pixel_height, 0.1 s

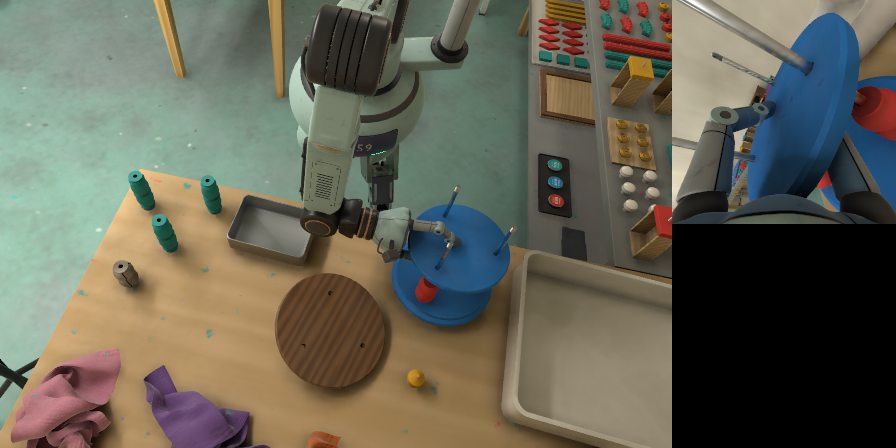R 265 806 453, 97 8 -23, -7 100 4, 3, tips 0 -18 145, 6 3 145, -3 3 146. Base. Camera 962, 5 85 52, 100 -6 0

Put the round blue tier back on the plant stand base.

R447252130500500500554t500539470i457476443m542474439 B500500500
